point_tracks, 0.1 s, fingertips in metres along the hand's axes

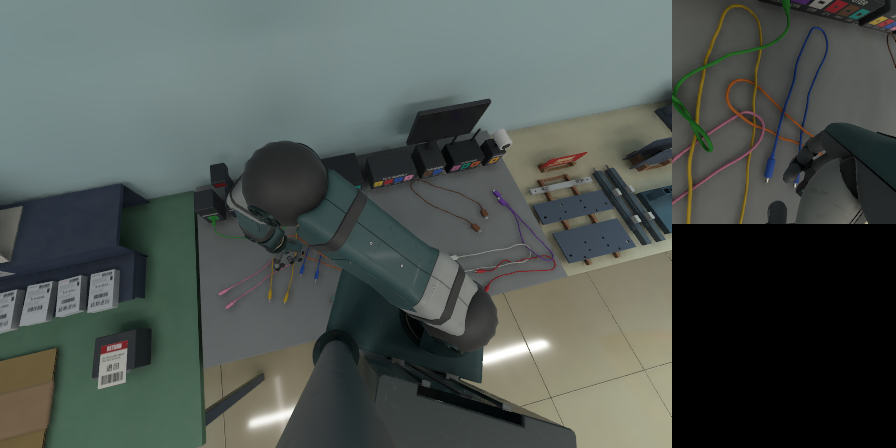R -155 136 822, -18 82 55, 72 -27 64, 12, tips 17 28 106, 18 67 108, 6 43 74. Base. Head 15 69. Camera 903, 0 -36 -93
0: (289.8, 236.0, 0.756)
1: (282.6, 267.3, 0.812)
2: (291.0, 263.5, 0.833)
3 thumb: (0.017, 0.028, 0.106)
4 index: (0.018, 0.067, 0.108)
5 middle: (0.006, 0.043, 0.074)
base: (0.000, 0.000, 0.000)
head: (0.258, 1.200)

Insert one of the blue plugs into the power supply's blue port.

0: (297.4, 241.5, 0.751)
1: (289.2, 269.9, 0.817)
2: (298.5, 267.3, 0.832)
4 index: (0.017, 0.066, 0.108)
5 middle: (0.006, 0.044, 0.074)
head: (0.255, 1.200)
